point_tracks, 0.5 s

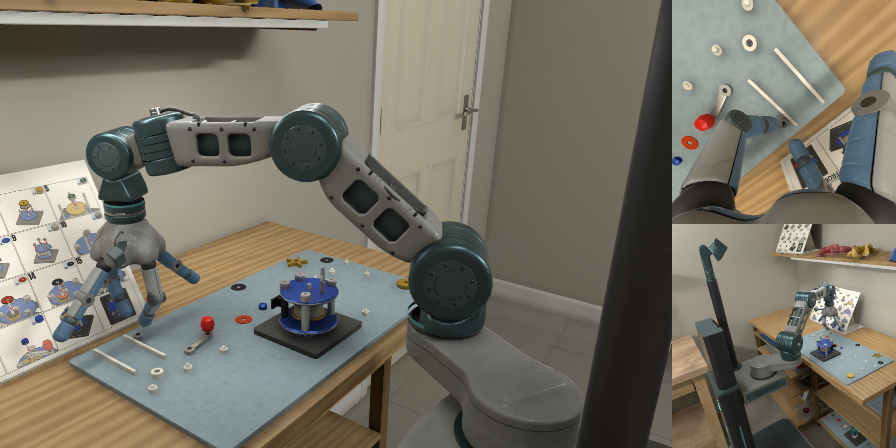R -324 142 948, -2 95 33, -82 -20 54, 27, tips 0 -23 158, 124 0 138, 0 23 158, -125 0 138. Base. Camera 507, 2 -95 -32
0: (127.2, 241.2, 0.908)
1: (143.5, 315.1, 0.935)
2: (124.9, 306.8, 0.960)
3: (0.000, -0.023, 0.158)
4: (0.124, 0.000, 0.138)
5: (0.000, 0.023, 0.158)
6: (-0.125, 0.000, 0.138)
base: (0.000, 0.000, 0.000)

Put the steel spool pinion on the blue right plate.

0: (129.0, 257.5, 0.917)
1: (145.1, 330.2, 0.944)
2: (126.7, 321.6, 0.969)
